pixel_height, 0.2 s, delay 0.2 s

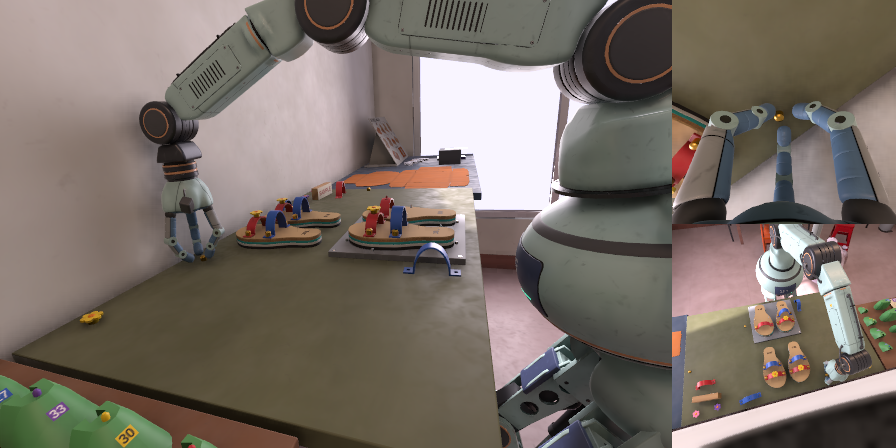R -298 232 643, 0 100 0, -99 0 11, 25, tips 0 -20 147, 18 10 147, -18 10 147. Base. Camera 254, -2 29 96, 100 8 0

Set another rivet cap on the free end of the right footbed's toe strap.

R198255014500500500501t500500500i500500500m500500500 B500500500
